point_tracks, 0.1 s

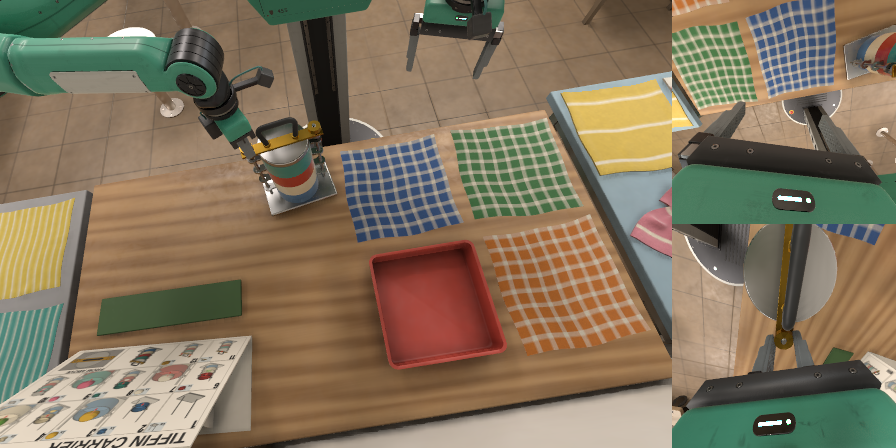R -192 -163 648, 7 35 93, 58 75 -32, 26. L 197 -289 561, 6 35 93, -97 -18 13, 110. Base. Camera 763, -6 -36 -93
0: (220.3, 105.7, 0.536)
1: (238.9, 138.7, 0.655)
2: (249.4, 153.3, 0.640)
10: (464.9, -3.1, 0.449)
11: (407.0, 61.2, 0.569)
12: (479.5, 69.5, 0.552)
base: (0.000, 0.000, 0.000)

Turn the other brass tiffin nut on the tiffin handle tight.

0: (220.7, 105.6, 0.535)
1: (241.1, 138.6, 0.654)
2: (248.1, 153.3, 0.640)
10: (465.1, -3.0, 0.449)
11: (407.1, 61.3, 0.569)
12: (479.6, 69.6, 0.552)
base: (0.000, 0.000, 0.001)
